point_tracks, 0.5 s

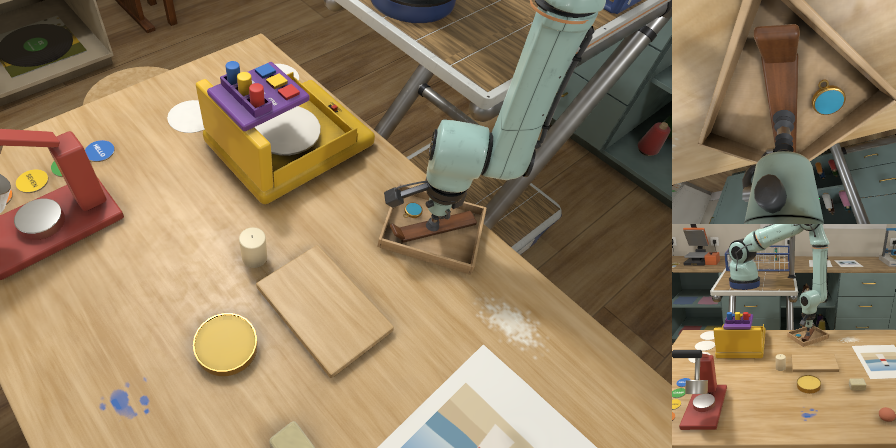R 175 4 987, -5 60 80, -48 -72 50, 0. Camera 797, 5 -60 -80
0: (445.8, 181.7, 0.890)
1: (434.7, 229.1, 0.982)
2: (428.4, 221.2, 0.992)

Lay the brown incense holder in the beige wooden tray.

0: (446.0, 183.3, 0.892)
1: (441.2, 238.5, 0.974)
2: (422.5, 214.7, 1.004)
